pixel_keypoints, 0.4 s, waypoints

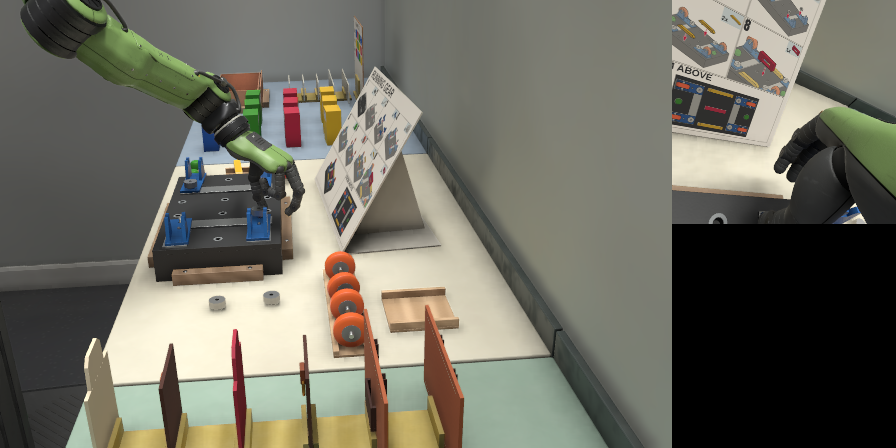R -104 -33 1301, 8 92 39, 93 7 -36, 39, tips 17 19 125, 23 72 125, 6 72 125, -10 40 66. Base. Camera 566, -3 -92 -39

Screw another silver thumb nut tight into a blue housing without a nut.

R433378484428476483456478486t497506499i501500500m500500500r500500500 B500500500
